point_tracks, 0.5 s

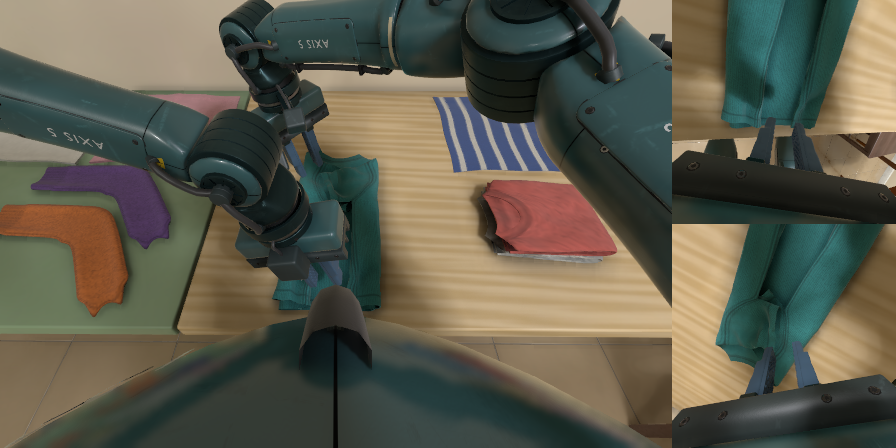R -48 -103 539, 25 60 76, -79 58 -20, 24. L -17 68 414, 30 58 76, 95 -12 -28, 24. Base. Head 0 52. Camera 427, 0 -62 -79
0: (280.3, 100.0, 0.448)
1: (317.4, 155.8, 0.544)
2: (296.7, 169.8, 0.535)
10: (283.3, 221.7, 0.323)
11: (338.2, 273.5, 0.408)
12: (307.0, 276.1, 0.420)
base: (0.000, 0.000, 0.000)
head: (-0.001, 0.906)

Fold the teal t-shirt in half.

0: (282.5, 96.6, 0.443)
1: (318.8, 153.6, 0.540)
2: (298.1, 167.6, 0.530)
10: (280.6, 217.9, 0.320)
11: (336.4, 271.2, 0.404)
12: (305.0, 274.2, 0.416)
head: (0.001, 0.906)
